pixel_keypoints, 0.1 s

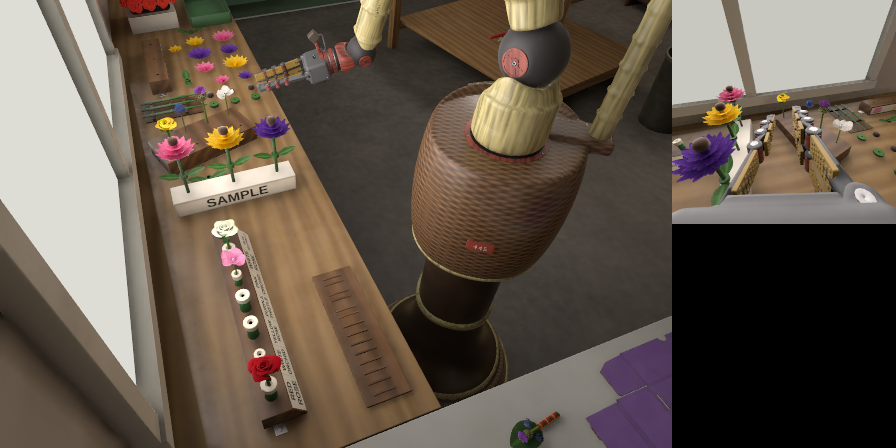R -195 -386 1276, -96 29 8, -16 -72 68, 28. Base. Camera 1772, 0 -68 -73

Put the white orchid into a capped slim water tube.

R464276549422294550423281549 B500500500
